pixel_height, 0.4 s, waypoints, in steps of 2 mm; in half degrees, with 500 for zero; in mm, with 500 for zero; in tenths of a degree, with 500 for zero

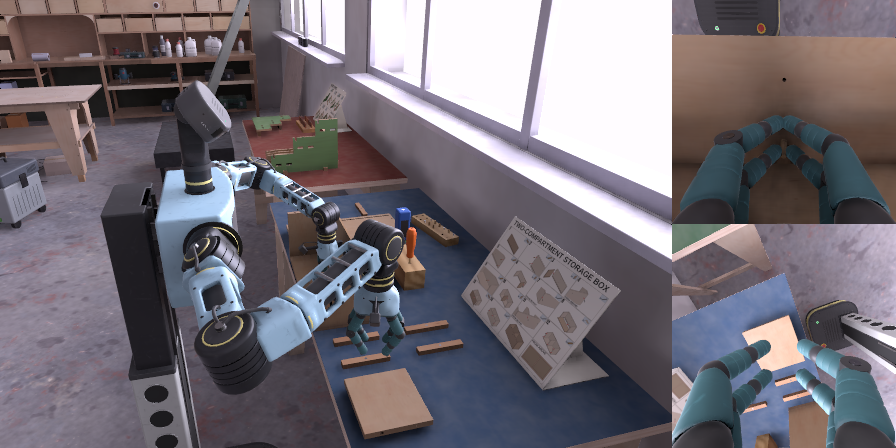R 72 617 759, 0 100 1, -99 0 11, 26, tips 18 -21 130, 19 21 131, -19 21 131, -19 -21 131. L -28 842 1373, 3 100 1, -23 0 97, 0, tips 19 5 131, 19 -8 131, -19 -10 132, -19 10 131. Base. Camera 1735, 0 43 90, 100 1 0

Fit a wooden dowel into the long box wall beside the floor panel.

R374341559500500500501i500500500m500500500r500500500 L328275446500500500504t500506500i500496500m500499498r500502499 B500500500
